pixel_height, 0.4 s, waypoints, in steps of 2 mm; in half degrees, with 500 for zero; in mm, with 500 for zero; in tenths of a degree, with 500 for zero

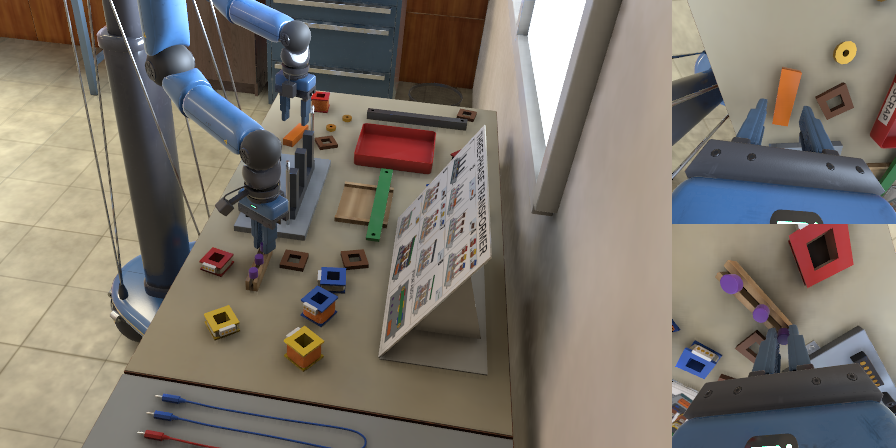R -113 850 1040, 0 100 0, -77 0 64, 16. L -76 827 1545, 0 100 0, 91 0 -40, 47. Base. Camera 1672, 2 61 79, 100 -4 0

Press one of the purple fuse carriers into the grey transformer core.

R264196463498500498484 L294116422499501499500
